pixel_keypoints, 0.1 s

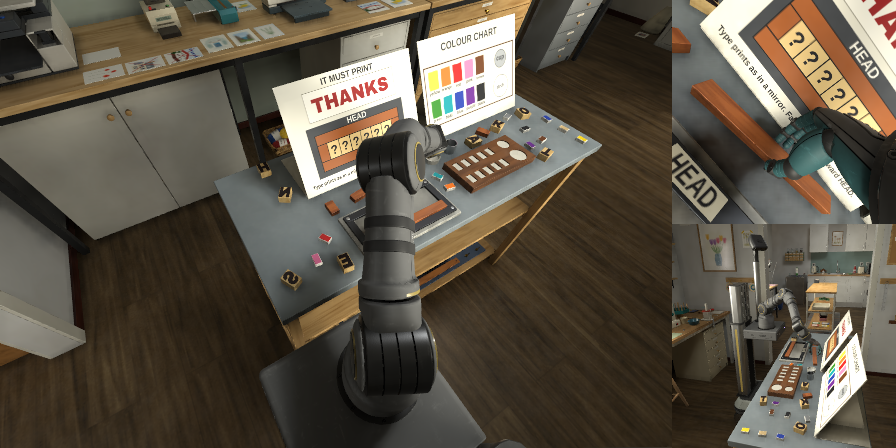R 143 -140 905, 0 60 80, -62 -63 47, 28, tips 13 19 105, 18 58 106, 3 60 105. Base. Camera 666, 0 -60 -80

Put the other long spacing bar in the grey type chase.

R553382506550435511543426501t500505500i500493500m500495500 B500500500
